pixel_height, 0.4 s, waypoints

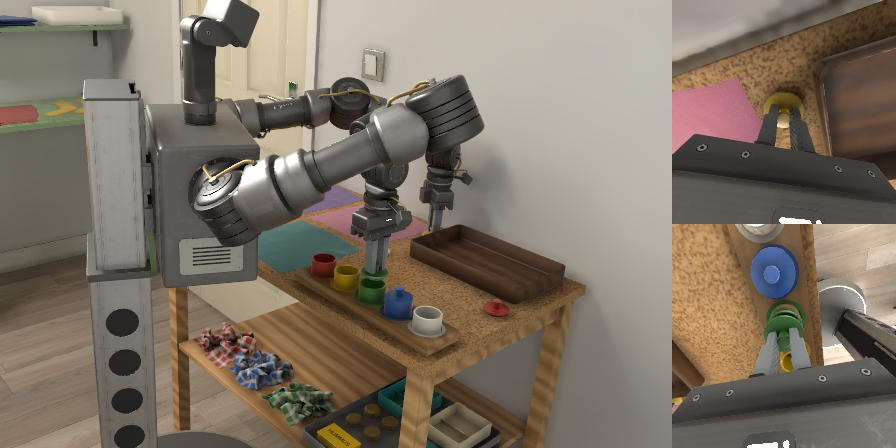R 115 585 1275, 0 100 0, -75 0 -67, 17. L 298 662 1691, 0 100 0, 20 0 -98, 17. Base. Camera 687, 2 36 93, 100 -6 0

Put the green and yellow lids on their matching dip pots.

R373269092500500501497 L433228025500500500497 B500500500
